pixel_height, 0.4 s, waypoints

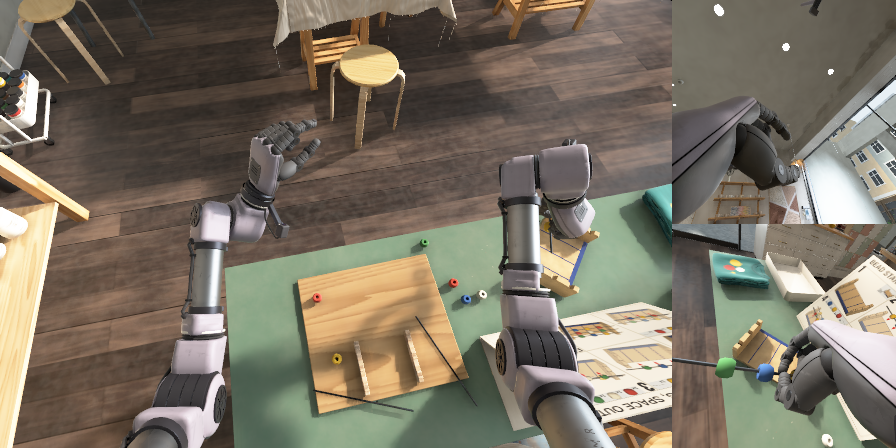R 477 650 324, -1 97 25, 85 14 -50, 0, tips 16 39 108, 21 51 110, 5 44 69, -11 41 61, -27 39 55. L -46 462 401, 76 -9 65, 16 98 -6, 23, tips 15 -20 124, 23 -73 126, 5 -44 74, -11 -40 66, -27 -38 59. Base. Head 0 65. Camera 806, 0 90 43, 100 0 0

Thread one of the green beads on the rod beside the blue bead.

R554231119502534509500t503506497i500496498m500500501r500500501l500500500 L310133343500501500501t500499500i500500500m500500500r500500499l500500499 B500500500
